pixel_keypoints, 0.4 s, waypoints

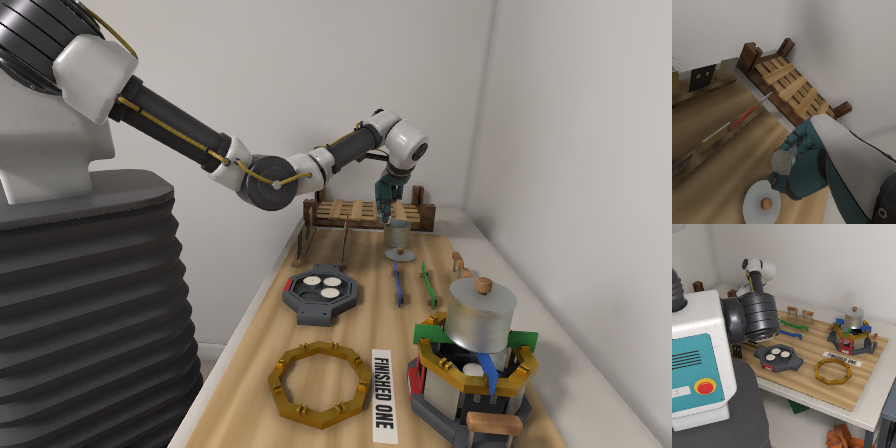R 122 -25 870, -1 94 35, -13 -34 93, 20, tips 15 23 124, 16 70 125, 7 45 63, -10 43 56, -22 42 51. Base. Camera 391, 1 -94 -35

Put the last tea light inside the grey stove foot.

R549416502547487509545483494t502511498i501490498m500499501r500499500l501499500 B499500477
